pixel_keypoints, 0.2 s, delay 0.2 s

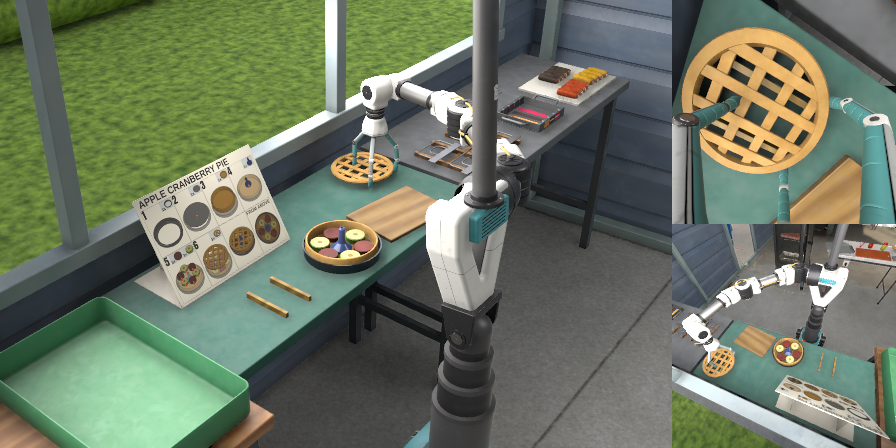R 123 -169 2803, 0 85 53, 78 34 -53, 140, tips 0 -78 200, 65 38 200, -66 38 200. Base. Camera 1355, 0 -85 -53

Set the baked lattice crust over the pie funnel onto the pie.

R537350486519391485555410488t500514502i483490502m517490502 B500500500
